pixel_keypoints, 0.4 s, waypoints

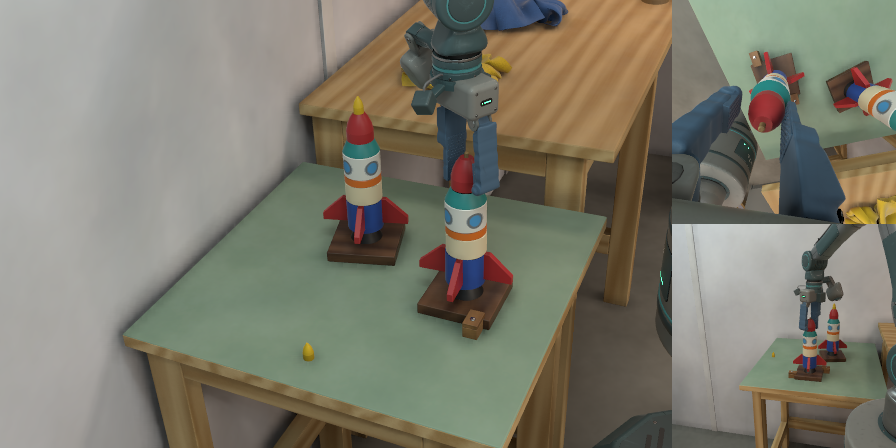R 167 -73 1235, 7 84 54, -51 -43 74, 51. Base. Camera 823, -7 -84 -54

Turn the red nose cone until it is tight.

R614303497637432503593413492 B500500500
